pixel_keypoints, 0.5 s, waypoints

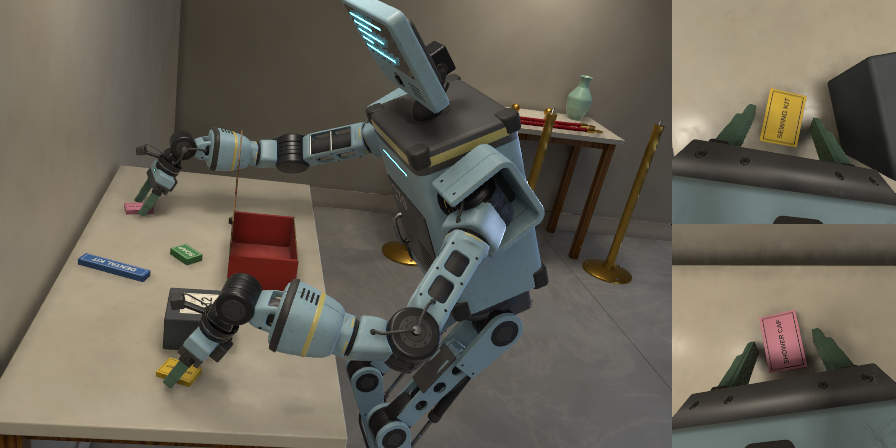R -547 -54 1887, -60 79 15, -37 -44 82, 76. L -291 271 1268, -58 67 45, 28 -36 89, 76. Base. Camera 1627, 15 -90 -41

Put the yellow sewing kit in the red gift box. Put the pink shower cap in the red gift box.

R330419500307477507305463494 L378655500354698490338726511 B500500500
